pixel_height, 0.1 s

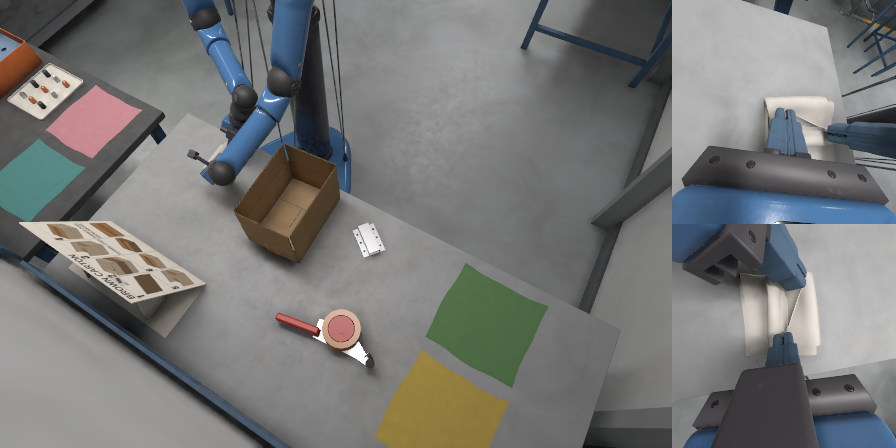R -419 1193 862, -40 89 -22, -86 -28 42, 3. L -479 1192 796, -43 69 58, 67 -19 72, 2. Base. Camera 1239, -4 90 43, 100 5 0

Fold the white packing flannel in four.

R231148047501500499513 L211165050500499500514 B500500500
